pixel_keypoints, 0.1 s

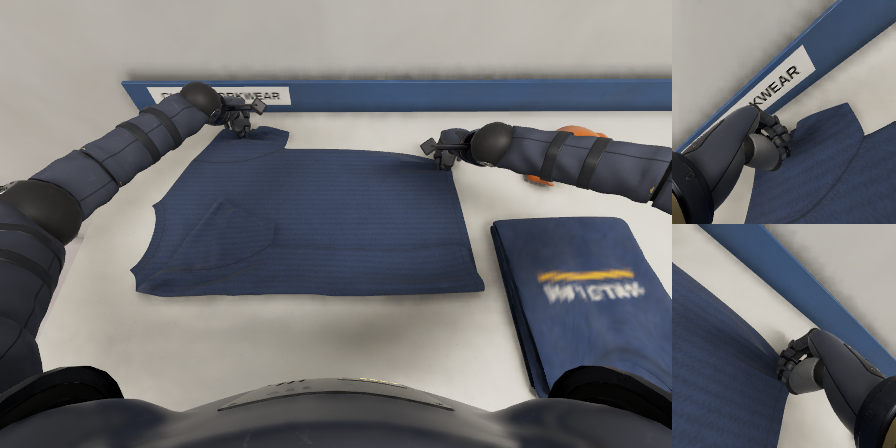R 251 -140 742, 0 44 90, 0 -90 44, 0, tips 16 45 121, 21 60 124, 4 59 124, -12 57 122, -28 59 109. L -236 -232 794, 0 44 90, 0 90 -44, 0, tips 16 -45 121, 21 -60 124, 4 -61 124, -12 -59 121, -28 -61 109. Base. Head 0 60. Camera 1387, 0 -50 -87

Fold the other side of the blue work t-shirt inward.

R620362508604421505602410506t502510496i500490497m500498499r500499500l500500500 L395313508409372508409366504t501491497i500509498m500503499r500501500l500500500 B500500500
